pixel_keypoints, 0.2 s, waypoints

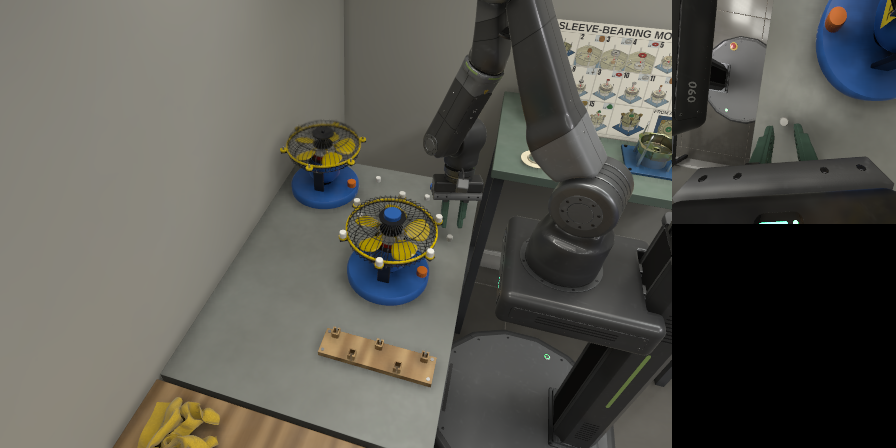R 284 -5 1166, 1 85 53, -100 -3 5, 28. Base. Camera 862, -2 -72 -69

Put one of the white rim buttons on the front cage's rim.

R619444513623509512603507512 B500500500
